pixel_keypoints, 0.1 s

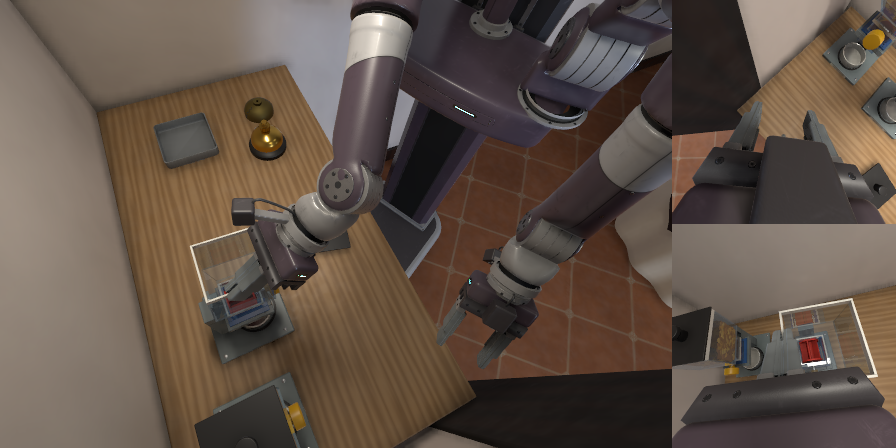R -139 94 475, -70 61 36, -44 -77 47, 3. L 207 199 542, -36 83 42, -87 -46 16, 60. Base. Camera 757, 7 -45 -89

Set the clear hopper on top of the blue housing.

R456525499404608501400592496 L667598500 B500500500
